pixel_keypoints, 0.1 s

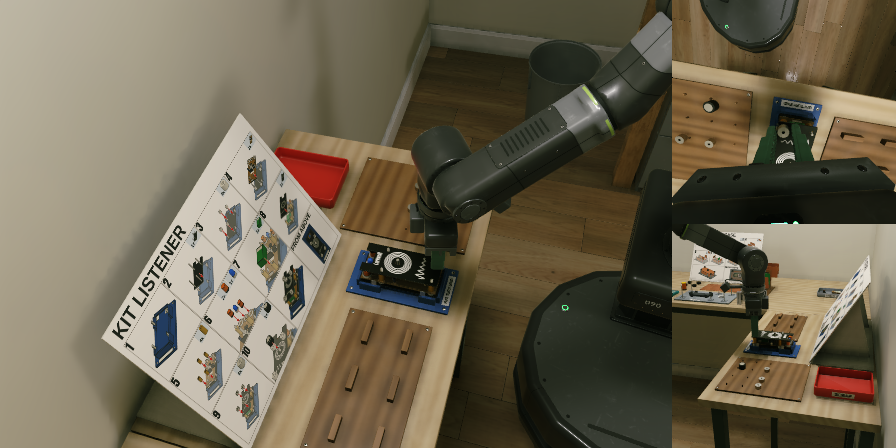R 165 51 1138, 7 62 78, -5 78 -62, 21. Camera 995, -8 -62 -78

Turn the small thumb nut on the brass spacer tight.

R602475500593532499607558501
